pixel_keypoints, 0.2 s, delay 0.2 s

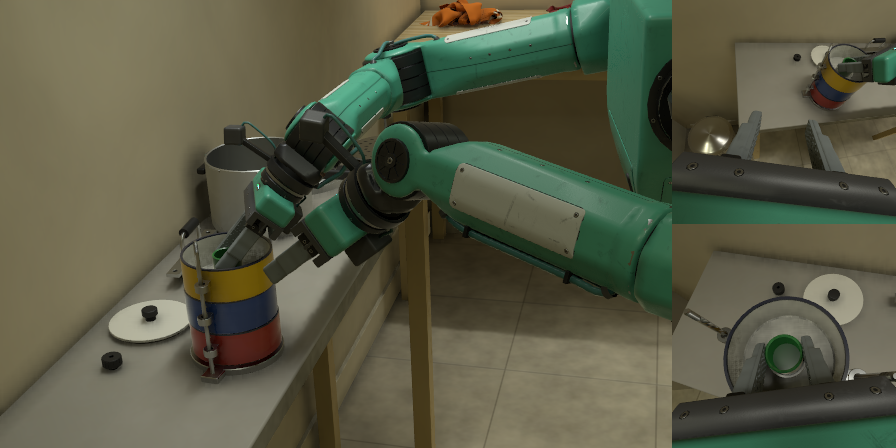R -148 44 1335, -61 75 24, -11 -39 92, 39. L -44 37 1041, -59 45 67, 55 -38 75, 50. Base. Camera 704, -7 -92 -39

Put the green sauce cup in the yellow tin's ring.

R444453502391567504391542500 L526471500476531500437571500 B500500500
